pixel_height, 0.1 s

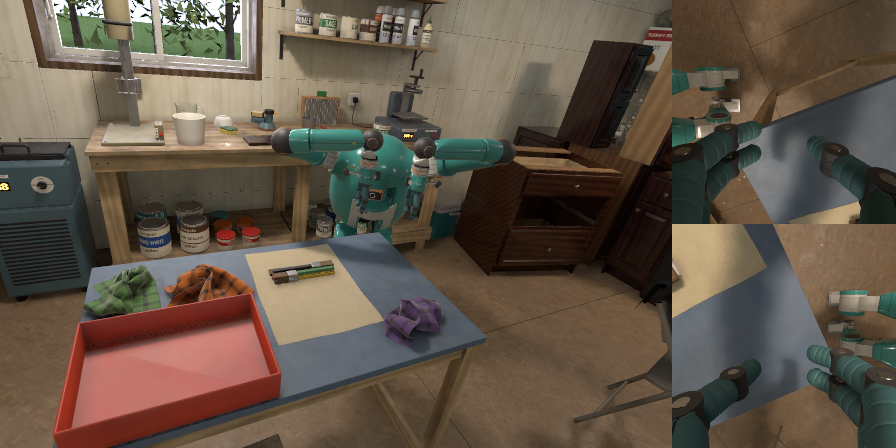R 150 533 1191, -1 100 0, 0 0 100, 39, tips 0 -28 146, 12 28 147, -12 28 147. L 328 539 1189, 1 100 0, -1 0 -100, 39, tips 0 29 145, 12 -27 147, -12 -28 146. Base. Camera 689, 5 46 89, 99 -11 0

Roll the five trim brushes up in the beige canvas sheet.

R361205156500500500501t500501500i500500500m500500500 L410211150500500500499t500500500i500500500m500500500 B501467552
